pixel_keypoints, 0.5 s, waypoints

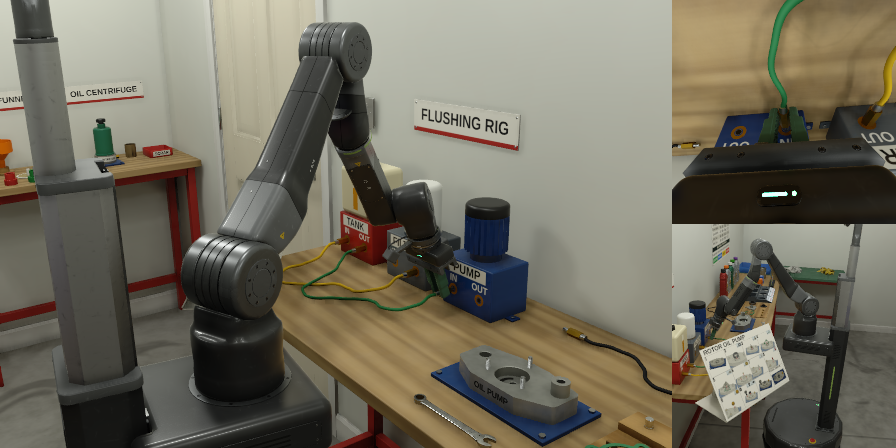R 228 144 1517, 31 83 46, -54 -24 81, 15. Base. Camera 651, -3 -95 -30

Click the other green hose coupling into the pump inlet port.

R596526507614593512608590504 B500500500
